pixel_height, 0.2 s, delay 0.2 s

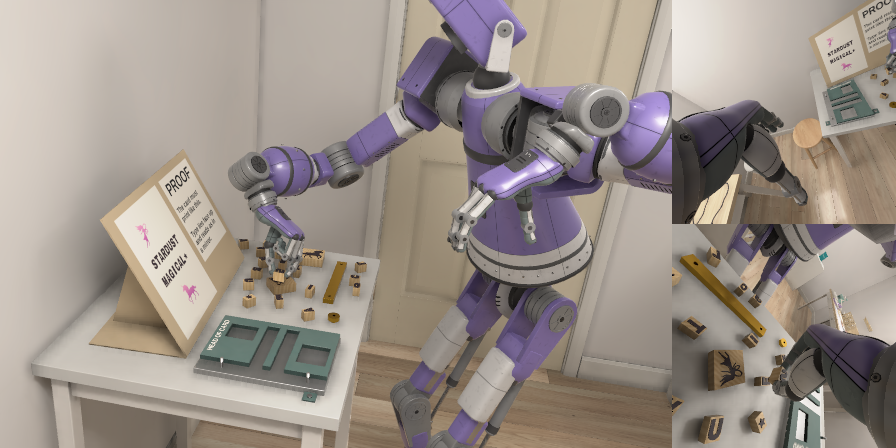R -67 668 1251, -11 93 -36, 96 0 -29, 9, tips 15 30 124, 15 64 125, 6 45 63, -10 43 55. L 258 384 864, 0 100 0, 98 0 20, 96, tips 15 12 123, 21 -106 124, 4 -106 125, -13 -107 122. Base. Camera 747, 3 40 91, 100 -8 0

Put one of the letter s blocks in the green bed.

R275299070500489500491t501510497i501490497m500500500r500500500 L492236363500500500500i500500500m500500500 B500500500
